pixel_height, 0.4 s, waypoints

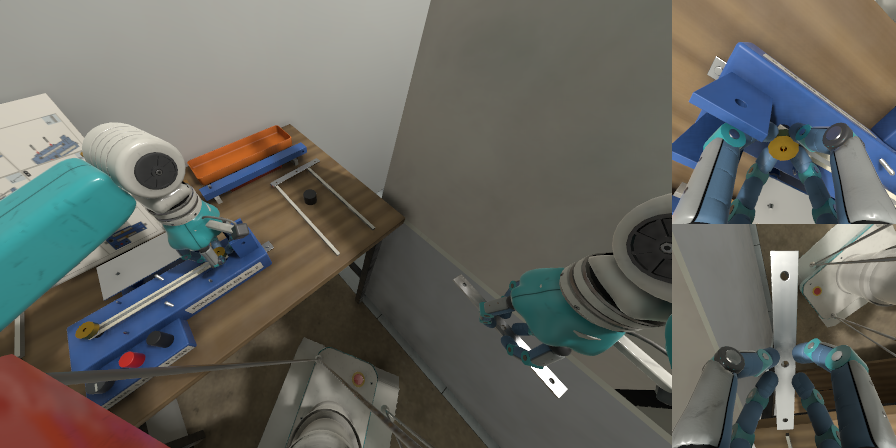R 233 328 62, 1 100 0, -96 1 27, 20, tips 0 -14 122, 19 0 123, 0 19 123, -16 0 123. L -223 379 199, 0 100 -2, 49 -1 -87, 18, tips 0 15 123, 16 0 123, 0 -16 123, -16 0 123. Base. Head 20 55. Camera 454, 0 82 57, 100 0 0

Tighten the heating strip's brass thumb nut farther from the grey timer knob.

R507325127500500500485t500508496i487500494m500487494r513500494 L217251078501499500509t500505500i505500499m500495500r495500500 B500500500 E498500
